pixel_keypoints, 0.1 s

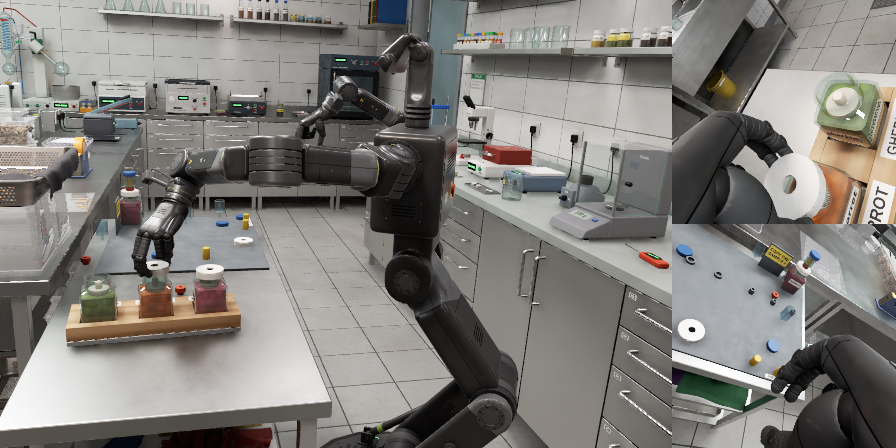R -84 -247 1963, -5 96 26, -100 -6 4, 30, tips 15 25 125, 24 69 126, 6 69 125, -10 40 66, -21 39 60. L -383 90 1271, -5 96 26, 40 -22 89, 52, tips 16 -12 125, 24 -79 126, 6 -78 125, -10 -43 56, -22 -41 51. Base. Camera 585, 5 -96 -26

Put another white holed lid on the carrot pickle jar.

R475331500483387500465385500t500500500i500500500m500500500r500501499l500500500 L318484501329561496311572507t500478497i499512499m500510498r500500500l501501501
